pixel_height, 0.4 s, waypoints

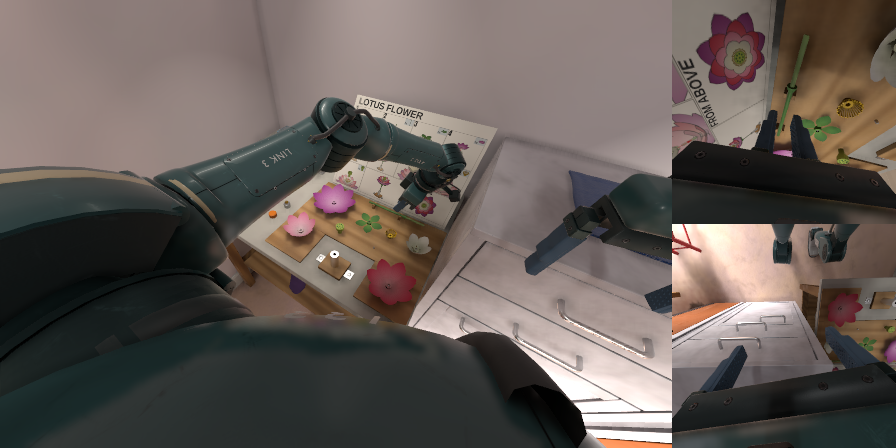R 296 235 118, 0 100 0, -93 0 38, 110. L 195 480 492, -26 92 28, -58 9 -81, 20. Base. Head 34 49. Camera 536, 0 76 65, 100 0 0

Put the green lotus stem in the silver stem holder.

R596280301 L392210021502497499500 B500500500
